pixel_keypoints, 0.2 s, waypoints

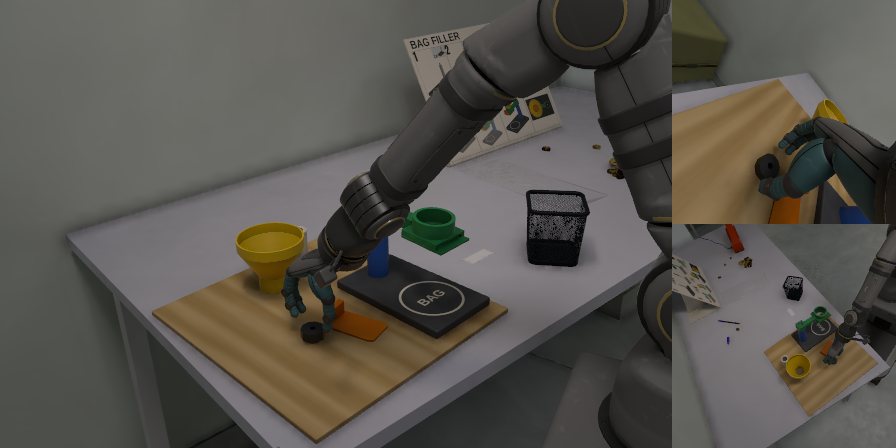R -33 124 879, 5 90 43, -73 -26 64, 46, tips 13 10 105, 18 68 105, 3 69 105. Base. Camera 532, -5 -90 -43

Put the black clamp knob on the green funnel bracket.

R470537509492664511461643504t500504500i500495500m500495500 B500500500
